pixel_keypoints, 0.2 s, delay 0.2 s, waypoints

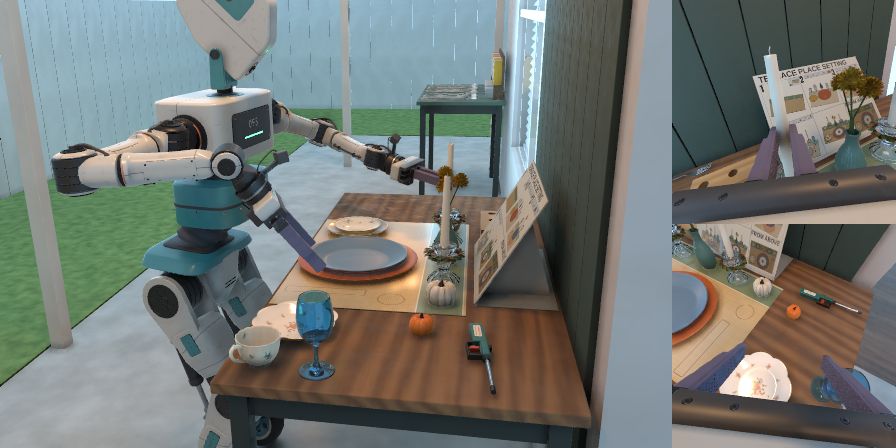R -48 60 1384, 62 70 35, 18 30 -94, 128. L 332 -119 1937, 82 32 -47, -55 27 -79, 18. Base. Camera 679, -3 -95 -31

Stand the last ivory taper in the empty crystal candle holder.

R438481499470524500482560500 L575422500611441506613439499 B500500500
